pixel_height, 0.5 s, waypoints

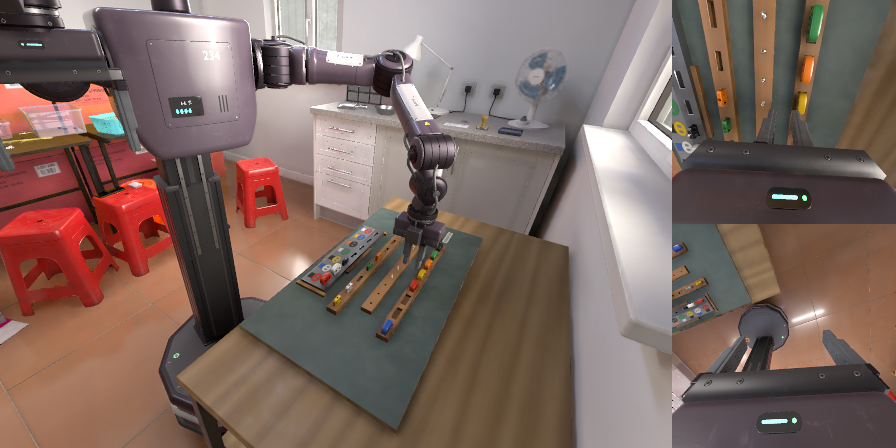R -306 114 353, 0 100 0, -75 0 -66, 110. L 211 467 621, 0 100 0, 83 0 -55, 21. Base. Camera 536, 2 50 86, 100 -3 0

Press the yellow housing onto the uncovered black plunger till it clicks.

R073147422500500500500 L421269045500500500500 B500500500
